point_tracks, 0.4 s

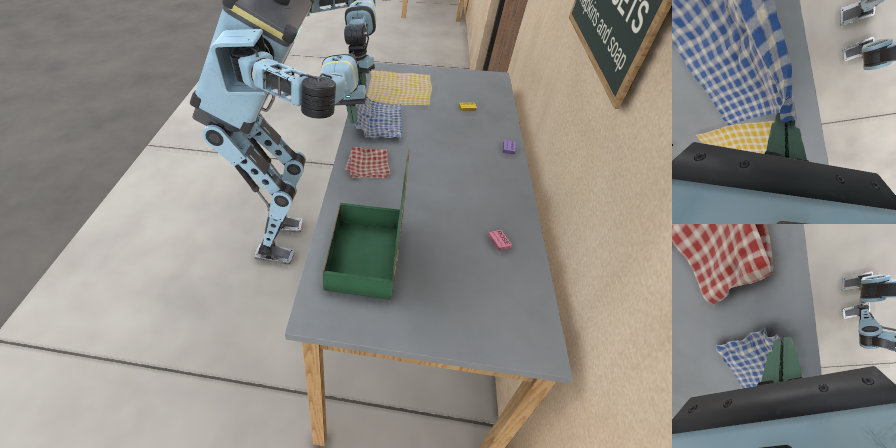R 64 -382 1625, 17 71 68, -97 0 24, 2. L 107 -555 1792, 17 72 68, -76 -34 55, 2. Base. Camera 973, 0 -70 -71
0: (347.6, 88.4, 1.543)
1: (355.4, 118.3, 1.622)
2: (349.5, 118.6, 1.628)
10: (357.6, 56.4, 1.711)
11: (359.5, 84.8, 1.798)
12: (363.8, 85.7, 1.786)
base: (0.000, 0.000, 0.000)

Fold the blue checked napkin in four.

0: (346.7, 88.7, 1.544)
1: (355.0, 118.5, 1.623)
2: (348.8, 118.9, 1.628)
10: (357.2, 56.9, 1.712)
11: (359.3, 85.2, 1.800)
12: (363.4, 86.1, 1.788)
